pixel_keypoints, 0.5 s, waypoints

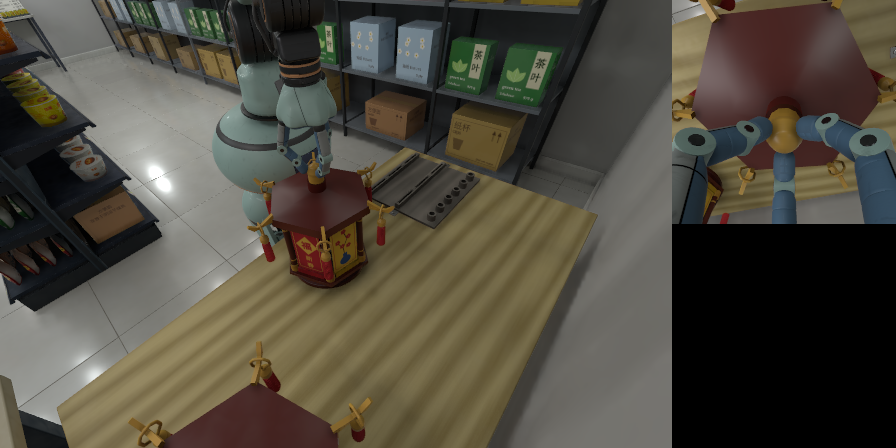R -39 -107 554, 7 72 69, 100 -7 -3, 22, tips 0 -19 146, 17 10 146, -16 10 146. Base. Camera 562, -8 -72 -69

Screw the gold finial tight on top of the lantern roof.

R468314500475407515481417485t500505498i492497497m506496497 B500500500
